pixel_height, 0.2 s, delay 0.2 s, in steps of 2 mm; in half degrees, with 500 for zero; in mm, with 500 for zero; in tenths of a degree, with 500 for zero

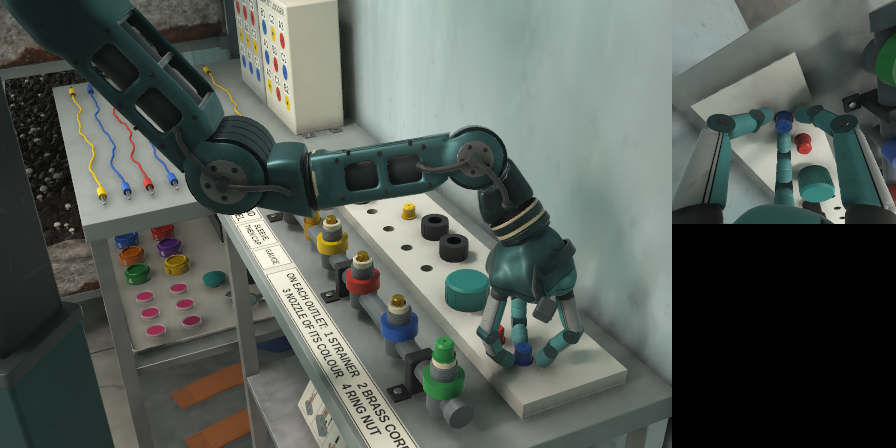R 191 569 709, 0 100 0, -83 0 55, 30, tips 0 -23 153, 20 12 152, -20 12 153. Base. Camera 1468, -2 48 87, 100 5 0

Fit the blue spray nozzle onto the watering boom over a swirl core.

R522348449500500500489t500506500i496498500m504497500 B500500500
